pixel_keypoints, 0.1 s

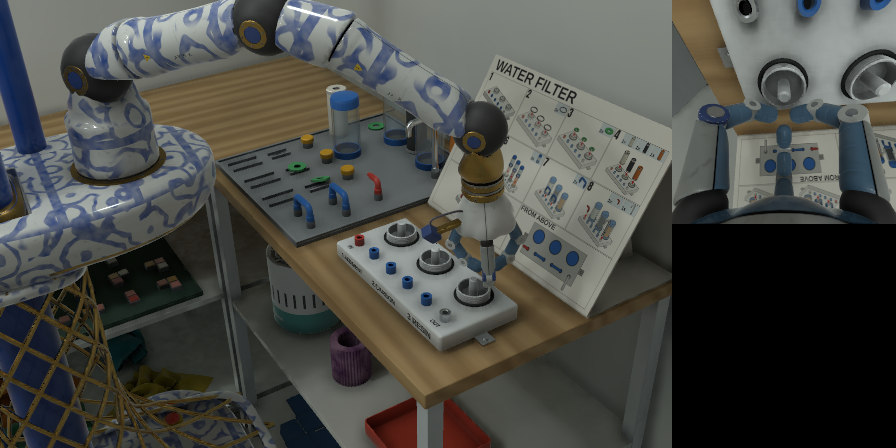R 230 75 1232, 15 81 57, 8 -59 80, 16, tips 0 -16 133, 14 8 132, -14 8 132. Base. Camera 782, -6 -85 -52

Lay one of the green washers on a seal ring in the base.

R647466495650576494648550497t500500499i500500500m501499500
